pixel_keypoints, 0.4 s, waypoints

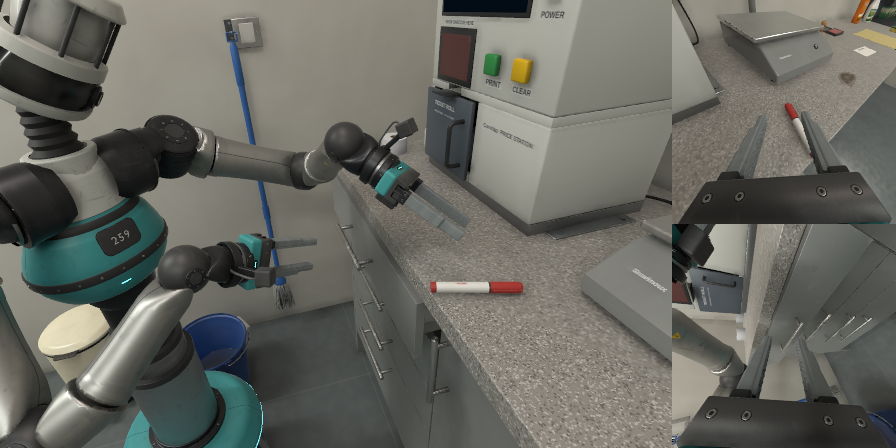R -52 55 673, 68 -4 73, -16 97 20, 36. L 192 2 573, 78 60 -17, -44 33 -84, 50. Camera 551, -7 -85 -52

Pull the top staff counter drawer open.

R467550718509533698496562705 L551481395614570470610529472
